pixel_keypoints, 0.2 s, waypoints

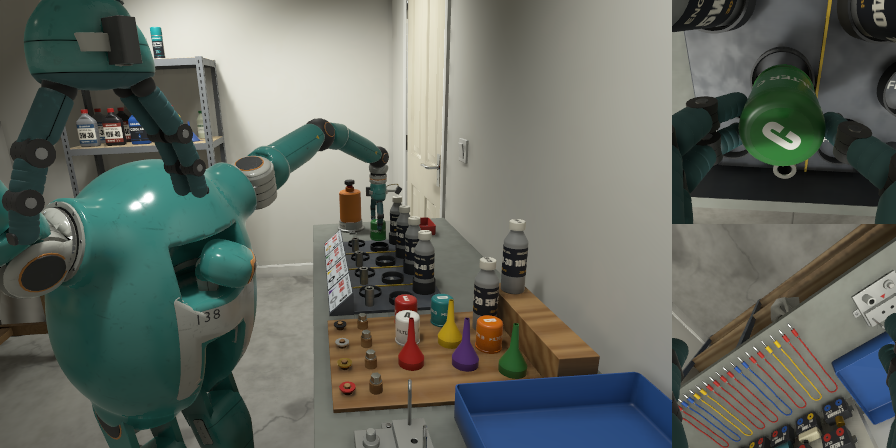R -177 -21 368, 4 96 29, 50 -27 82, 126, tips 0 -75 146, 12 74 147, -12 74 147. L 149 -2 1584, 3 95 30, 6 30 -95, 47, tips 0 32 145, 12 -31 147, -12 -32 147. Base. Camera 572, -4 -96 -29

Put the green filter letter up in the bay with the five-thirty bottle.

R255224500189494500352433500 L542460506543513511541506502t500487497i500511498m500510498 B500500500
